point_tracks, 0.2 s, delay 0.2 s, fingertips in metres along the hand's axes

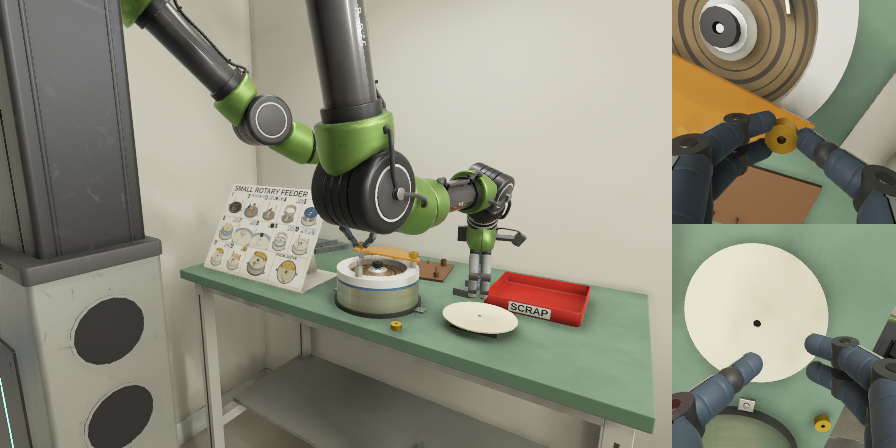R 302 136 857, 1 98 21, -29 20 -94, 31, tips 0 -25 145, 12 24 147, -12 24 147. L 68 48 1100, 7 98 20, -97 2 26, 14, tips 0 16 145, 12 -14 147, -12 -15 146. Base. Camera 409, -1 -98 -20
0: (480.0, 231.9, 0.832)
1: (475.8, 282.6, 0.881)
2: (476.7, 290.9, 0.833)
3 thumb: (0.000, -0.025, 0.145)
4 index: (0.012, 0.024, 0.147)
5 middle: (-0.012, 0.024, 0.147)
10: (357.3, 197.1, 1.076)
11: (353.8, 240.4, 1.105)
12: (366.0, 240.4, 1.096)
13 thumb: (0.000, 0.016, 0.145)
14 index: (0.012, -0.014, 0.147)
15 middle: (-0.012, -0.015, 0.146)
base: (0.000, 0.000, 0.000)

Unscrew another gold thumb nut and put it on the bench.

0: (480.0, 232.0, 0.832)
1: (475.8, 282.6, 0.881)
2: (476.7, 290.9, 0.833)
3 thumb: (0.000, -0.024, 0.145)
10: (358.5, 197.1, 1.070)
11: (357.5, 241.1, 1.092)
12: (362.5, 239.4, 1.106)
13 thumb: (0.000, 0.005, 0.141)
14 index: (0.012, -0.007, 0.144)
15 middle: (-0.012, -0.009, 0.144)
